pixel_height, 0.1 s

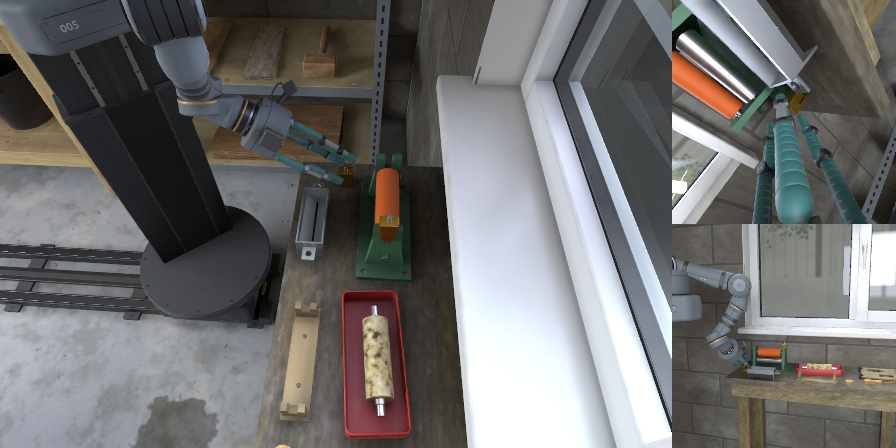R -6 647 603, 83 55 -6, -55 83 5, 44. Camera 702, -2 82 58, 100 2 0

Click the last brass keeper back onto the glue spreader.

R347169044500500500500
